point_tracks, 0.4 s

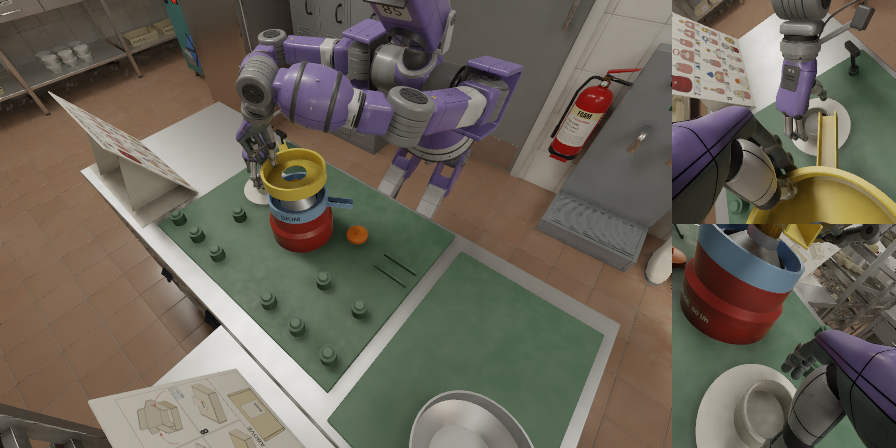R -215 -152 984, 4 65 76, -11 76 -64, 86, tips 15 -4 124, 23 97 125, 6 97 125, -10 40 66. L -161 -153 795, 28 74 61, 77 21 -61, 0, tips 15 -38 124, 24 -53 125, 6 -53 125, -10 -42 56. Base. Camera 1585, -4 -64 -77
0: (255.2, 139.5, 0.893)
1: (268.3, 161.6, 1.018)
2: (259.4, 184.8, 0.950)
3: (0.015, -0.004, 0.124)
4: (0.023, 0.097, 0.125)
5: (0.006, 0.097, 0.125)
6: (-0.010, 0.040, 0.066)
10: (247.5, 114.3, 0.721)
11: (272.0, 161.0, 0.789)
12: (266.7, 160.2, 0.801)
13: (0.015, -0.038, 0.124)
14: (0.024, -0.053, 0.125)
15: (0.006, -0.053, 0.125)
16: (-0.010, -0.042, 0.056)
base: (0.000, 0.000, 0.000)

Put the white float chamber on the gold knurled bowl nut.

0: (255.8, 141.9, 0.899)
1: (268.7, 163.6, 1.024)
2: (260.0, 186.7, 0.957)
6: (-0.010, 0.040, 0.065)
10: (248.8, 116.3, 0.725)
11: (272.7, 162.7, 0.793)
12: (267.4, 161.8, 0.805)
13: (0.016, -0.058, 0.116)
14: (0.021, -0.043, 0.121)
15: (0.006, -0.046, 0.122)
16: (-0.010, -0.043, 0.056)
